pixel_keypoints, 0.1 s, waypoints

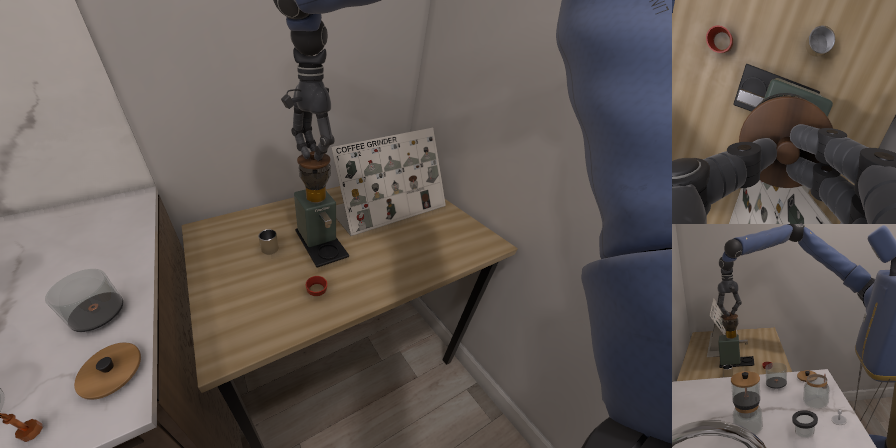R -59 -196 781, 0 80 60, -67 -45 59, 9, tips 0 -17 176, 15 15 178, -15 14 177. Base. Head -17 37. Camera 634, 0 -80 -61

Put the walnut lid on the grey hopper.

R476329510481399513476395506t500510496i500492497m500493497 B500500500 E501500
